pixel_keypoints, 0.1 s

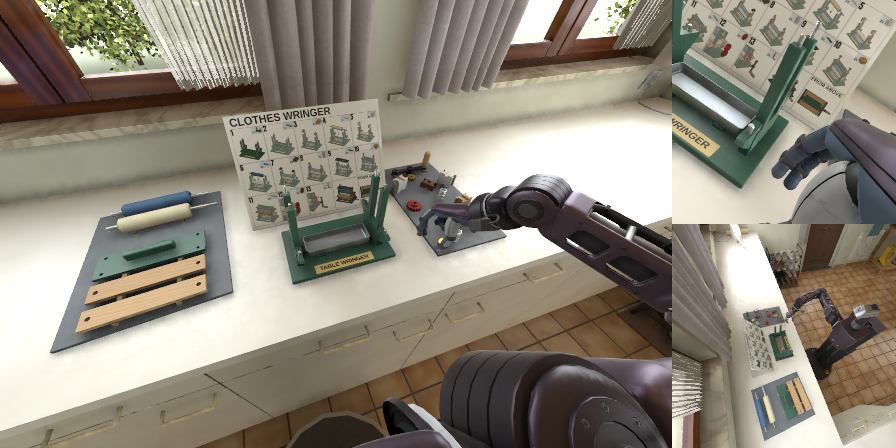R 202 32 518, -23 74 63, -38 -67 64, 36, tips 12 15 105, 20 64 105, 5 63 105, -9 34 55, -19 34 49. Base. Head -28 46. Camera 513, 0 -69 -72

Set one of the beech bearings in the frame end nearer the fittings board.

R624453501602537496584507504t500500500i500500500m500501500r500500500l500500500 B492445517
